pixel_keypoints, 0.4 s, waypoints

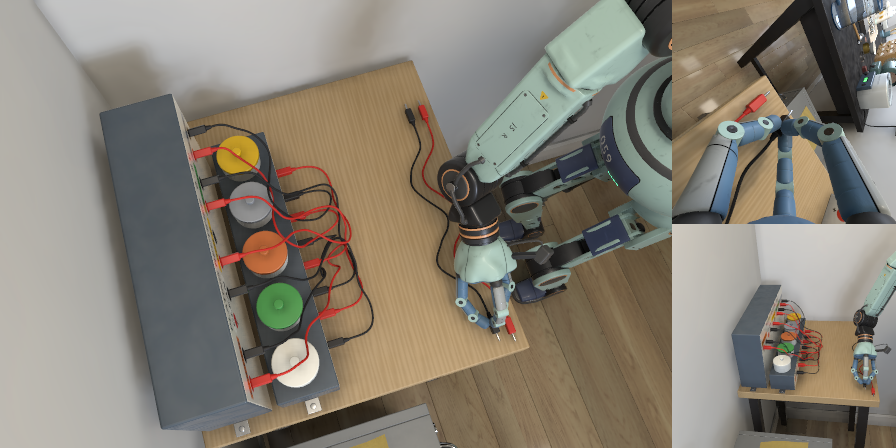R 256 156 977, 23 90 36, -75 40 -53, 4, tips 0 -12 145, 4 3 142, -11 8 146. Camera 1026, -2 -33 -94

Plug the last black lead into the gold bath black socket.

R647533482661628482653636484t500504498i502501501m504492497
